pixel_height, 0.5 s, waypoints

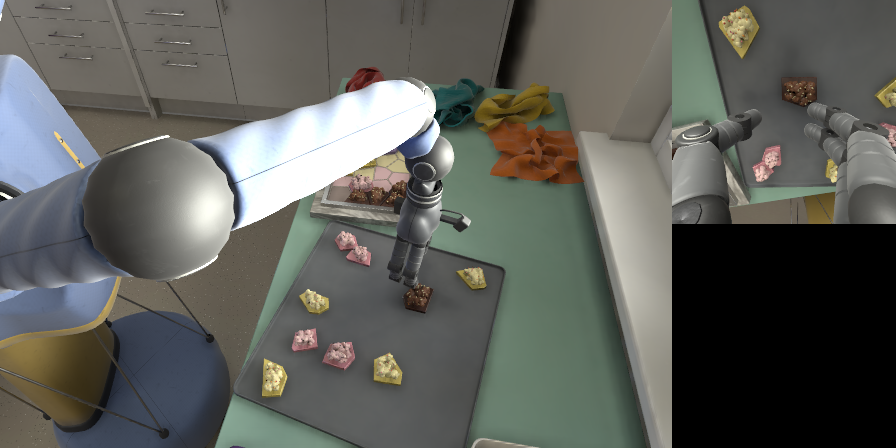R 131 750 602, 0 100 1, -48 1 -88, 59, tips 0 -41 176, 15 40 178, -15 40 178. Base. Camera 835, -2 73 69, 100 3 0

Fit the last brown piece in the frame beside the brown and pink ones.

R420282061499485499501t500500500i500500500m500500500 B500500500
